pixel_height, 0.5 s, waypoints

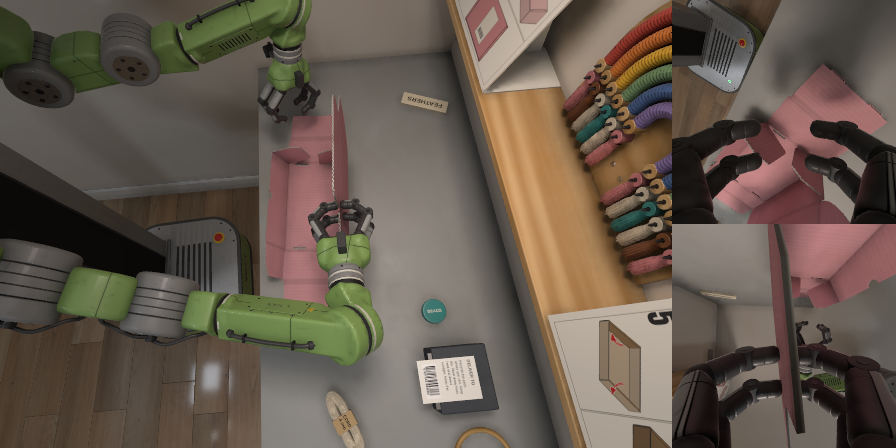R -8 603 260, -7 33 94, -99 6 -9, 0, tips 18 -10 128, 18 6 125, -18 7 127, -18 -9 126. L -130 684 546, -10 97 -20, 78 21 59, 44, tips 19 31 131, 18 -29 130, -18 -29 130, -18 29 130. Base. Camera 799, -2 94 35, 100 2 0

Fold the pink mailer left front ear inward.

R338207192501499501500t500507496i501487489m501488493r501513493 L311094109480427519501t500500500i500498500m500499500r500502500 B500500500
